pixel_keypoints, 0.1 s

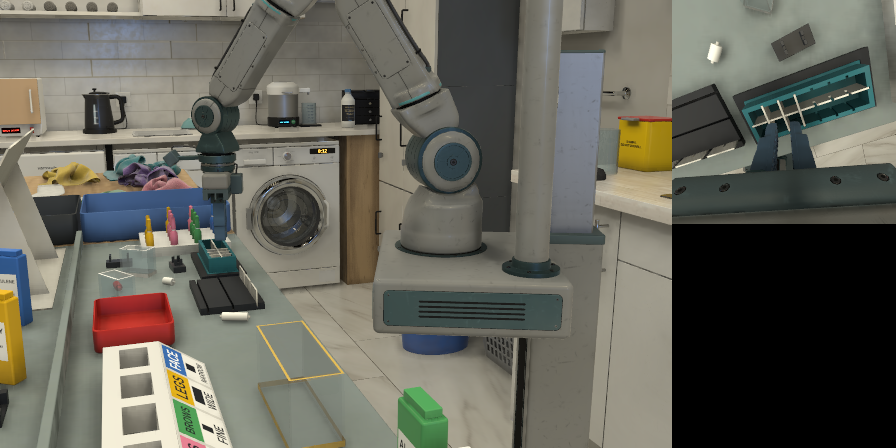R -220 17 1354, 1 98 22, -5 -22 98, 13. Base. Camera 381, -1 -98 -21

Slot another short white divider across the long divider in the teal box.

R388421479387518480395513479
